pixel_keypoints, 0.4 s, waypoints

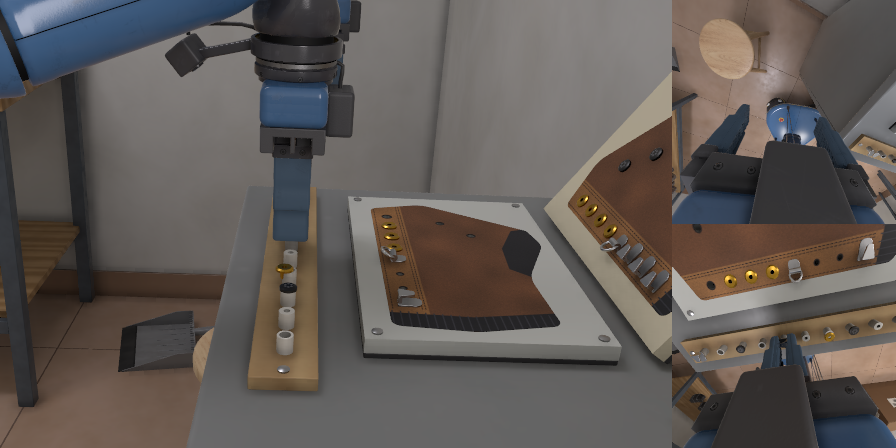R -38 -2 642, -5 92 38, 2 39 -92, 11. L -24 -158 943, -5 92 38, 24 38 -89, 94. Base. Camera 266, 5 -92 -38

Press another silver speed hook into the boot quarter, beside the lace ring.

R462254490457464483456477499 L484156500 B500500500
